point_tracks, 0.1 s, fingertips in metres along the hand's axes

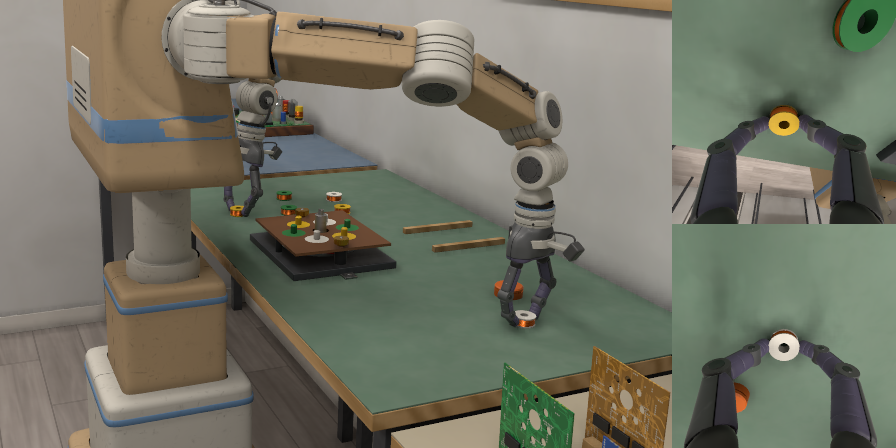R 292 139 1361, -3 95 30, -78 16 -60, 30, tips 0 -23 146, 0 23 146. L -208 -36 1881, -18 97 15, 69 23 -69, 31, tips 0 24 146, 0 -23 146. Base. Camera 543, 3 -96 -30
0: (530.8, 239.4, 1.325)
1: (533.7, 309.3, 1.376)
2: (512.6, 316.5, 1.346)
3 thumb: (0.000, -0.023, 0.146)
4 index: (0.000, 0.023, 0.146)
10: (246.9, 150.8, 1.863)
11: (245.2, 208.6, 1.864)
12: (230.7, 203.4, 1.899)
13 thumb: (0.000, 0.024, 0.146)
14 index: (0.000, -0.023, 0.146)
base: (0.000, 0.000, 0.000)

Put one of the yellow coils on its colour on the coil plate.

0: (530.8, 239.2, 1.325)
1: (530.5, 310.2, 1.371)
2: (515.8, 315.2, 1.350)
3 thumb: (0.000, -0.009, 0.141)
4 index: (0.000, 0.004, 0.139)
10: (246.9, 150.4, 1.862)
11: (243.1, 207.5, 1.869)
12: (232.9, 203.8, 1.893)
13 thumb: (0.000, 0.010, 0.142)
14 index: (0.000, -0.004, 0.140)
